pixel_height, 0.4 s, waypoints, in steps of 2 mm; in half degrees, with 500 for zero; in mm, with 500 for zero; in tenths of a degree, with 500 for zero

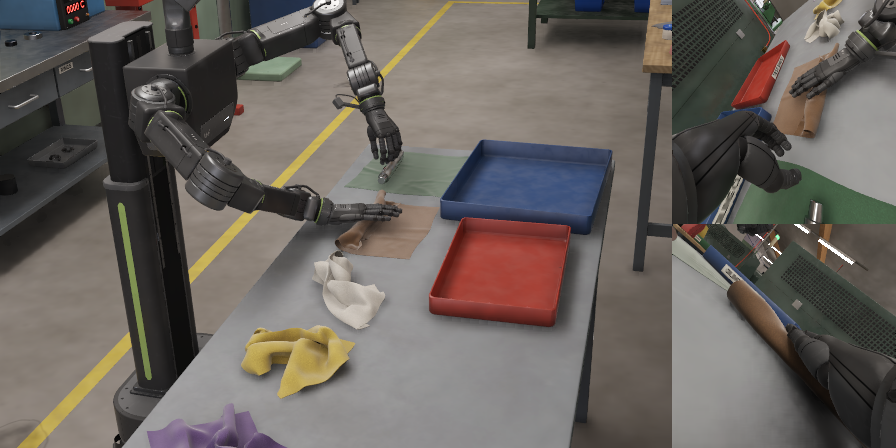R 33 962 1975, 53 85 2, 85 -53 3, 25, tips 47 87 63, 22 121 81, 3 129 86, -15 121 82, -34 104 70. L 66 844 2165, 0 100 0, -46 0 89, 25, tips 13 -20 104, 17 -58 105, 4 -58 105, -11 -59 102, -23 -61 92. Base. Camera 1757, -2 43 90, 100 5 0

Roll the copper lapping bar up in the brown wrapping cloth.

R367227406499500501499t500500500i500500500m500500500r500500500l500500501 L378158456494496497501t500500500i500500500m500500500r500500500l500500500 B500500500
